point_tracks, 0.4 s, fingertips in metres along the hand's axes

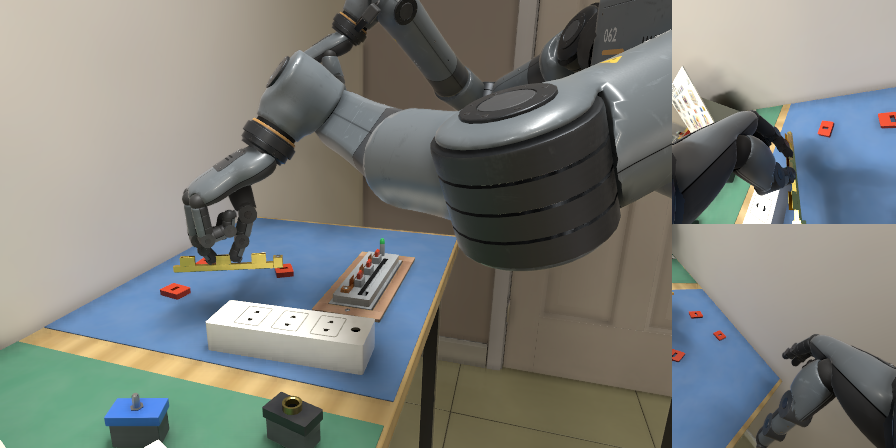R -37 -207 895, 1 95 30, -100 -1 8, 96, tips 17 -13 122, 29 106 123, 6 107 125, -18 107 121. L -142 36 615, 1 95 30, 92 -12 37, 4, tips 16 -31 123, 25 -59 125, 6 -44 70, -13 -40 62. Base. Camera 296, -1 -95 -30
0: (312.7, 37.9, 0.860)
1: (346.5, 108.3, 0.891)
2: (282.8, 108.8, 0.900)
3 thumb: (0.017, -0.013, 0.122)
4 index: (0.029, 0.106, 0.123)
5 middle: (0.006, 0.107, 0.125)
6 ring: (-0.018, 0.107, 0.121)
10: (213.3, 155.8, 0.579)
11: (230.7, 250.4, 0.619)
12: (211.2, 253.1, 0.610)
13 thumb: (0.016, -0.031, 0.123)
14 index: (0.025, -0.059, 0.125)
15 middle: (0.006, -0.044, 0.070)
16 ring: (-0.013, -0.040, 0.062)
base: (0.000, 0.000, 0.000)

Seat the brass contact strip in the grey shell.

0: (312.8, 37.9, 0.859)
1: (346.5, 108.4, 0.890)
2: (282.8, 108.8, 0.899)
10: (251.2, 143.9, 0.593)
11: (264.9, 238.6, 0.628)
12: (249.3, 238.5, 0.629)
13 thumb: (0.018, -0.040, 0.121)
14 index: (0.024, -0.049, 0.122)
15 middle: (0.006, -0.044, 0.066)
16 ring: (-0.013, -0.040, 0.058)
